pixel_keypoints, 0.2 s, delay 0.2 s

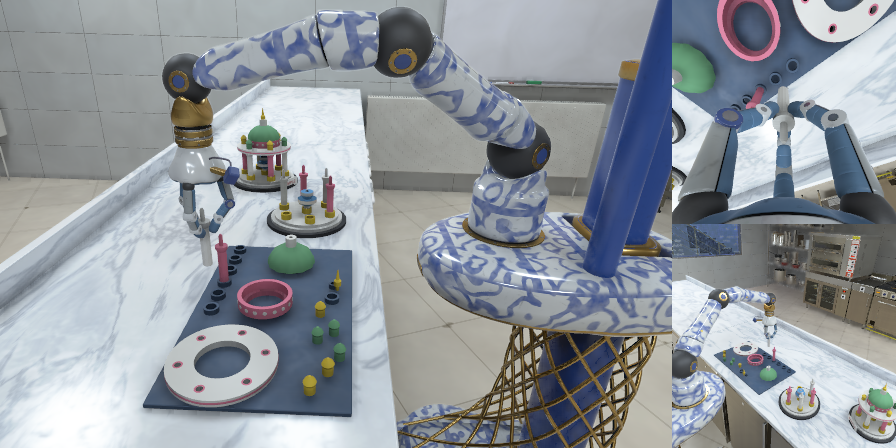R -235 5 806, -2 91 41, -93 13 -34, 13, tips 0 -15 146, 12 7 147, -13 7 147. Base. Camera 509, 2 -91 -41

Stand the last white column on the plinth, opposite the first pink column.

R387340547397437541386438547t500504498i495497498m506497497
